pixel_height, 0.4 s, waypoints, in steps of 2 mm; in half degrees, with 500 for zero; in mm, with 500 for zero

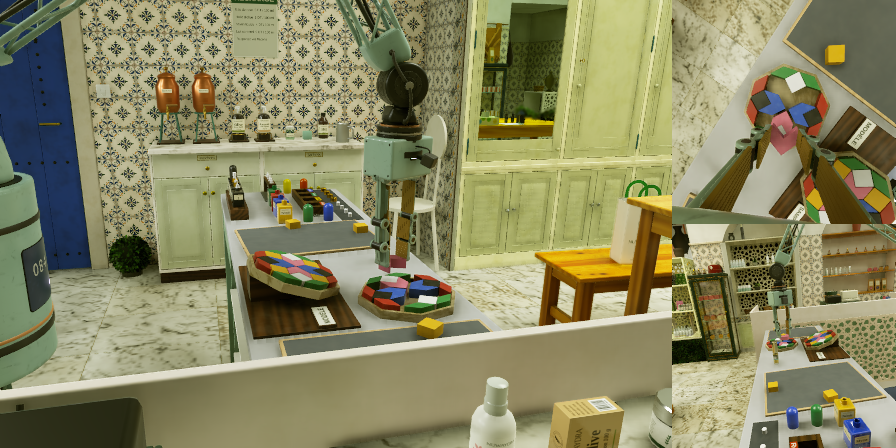R 122 359 1063, -1 100 1, -76 0 -65, 49. Camera 1204, 0 27 96, 100 -1 0

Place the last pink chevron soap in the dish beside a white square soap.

R418265418498518498490
